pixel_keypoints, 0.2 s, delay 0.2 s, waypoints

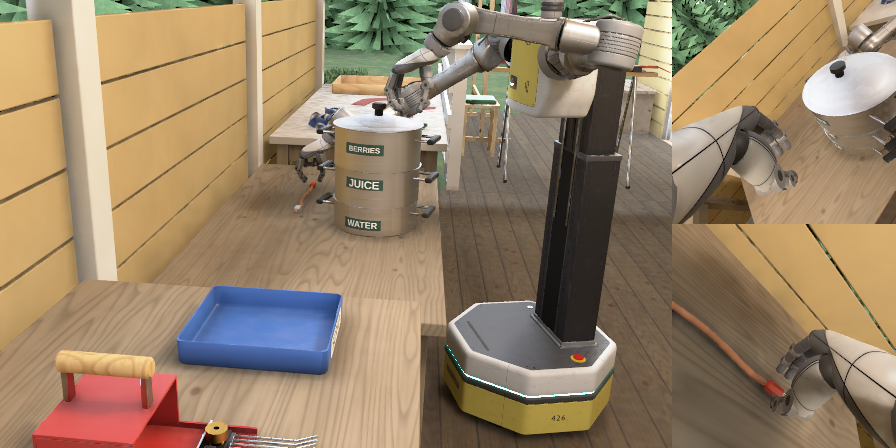R -82 -158 2430, 1 88 48, -99 -5 11, 34, tips 14 25 134, 26 76 135, 7 75 136, -11 43 71. L 179 -286 1707, -2 95 32, 89 16 -42, 32, tips 15 -27 134, 25 -75 135, 6 -75 136, -11 -75 131. Base. Camera 660, 2 -95 -32

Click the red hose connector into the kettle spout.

R475391503484439502467437503t500500500i500500501r500500500 L575247500581324501564321499t500500500i500500500m500500500r500499500 B500500500
